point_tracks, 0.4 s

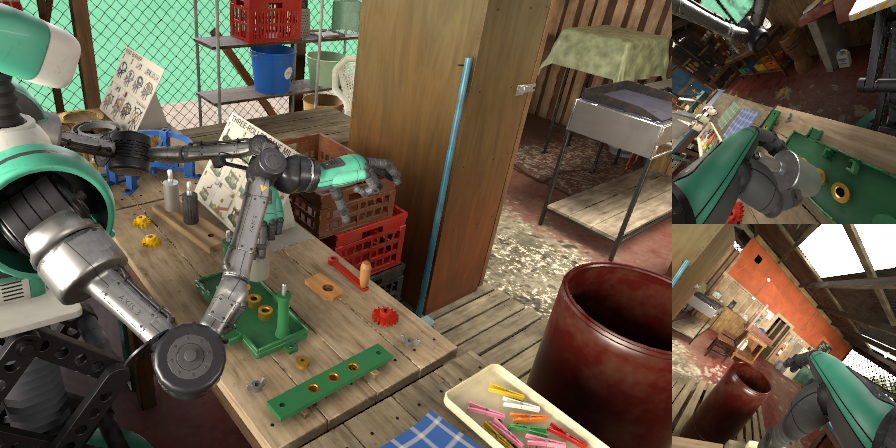R 63 -49 1025, 53 60 60, 76 -64 -4, 96, tips 15 -12 123, 24 105 124, 6 106 125, -10 40 66, -21 39 60. L -177 50 1235, -8 87 49, -14 -49 86, 48, tips 16 -16 125, 24 -79 125, 6 -78 125, -10 -43 56, -22 -41 51. Base. Camera 840, 8 -87 -49
0: (334.1, 154.1, 0.953)
1: (344.7, 216.9, 1.027)
2: (391.9, 177.0, 1.023)
3: (0.015, -0.012, 0.123)
4: (0.024, 0.105, 0.124)
5: (0.006, 0.106, 0.125)
6: (-0.010, 0.040, 0.066)
7: (-0.021, 0.039, 0.060)
10: (257.2, 198.0, 1.177)
11: (256.6, 237.5, 1.264)
12: (257.1, 253.2, 1.206)
13: (0.016, -0.016, 0.125)
14: (0.024, -0.079, 0.125)
15: (0.006, -0.078, 0.125)
16: (-0.010, -0.043, 0.056)
17: (-0.022, -0.041, 0.051)
base: (0.000, 0.000, 0.000)

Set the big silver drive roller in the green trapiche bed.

0: (333.2, 153.5, 0.952)
1: (344.0, 216.3, 1.026)
2: (391.2, 176.4, 1.022)
4: (0.024, 0.106, 0.124)
6: (-0.010, 0.041, 0.066)
7: (-0.021, 0.039, 0.061)
10: (254.5, 208.0, 1.172)
11: (254.2, 248.8, 1.253)
12: (254.5, 261.5, 1.207)
13: (0.020, -0.061, 0.107)
14: (0.022, -0.054, 0.119)
15: (0.005, -0.054, 0.117)
16: (-0.010, -0.044, 0.055)
17: (-0.021, -0.041, 0.052)
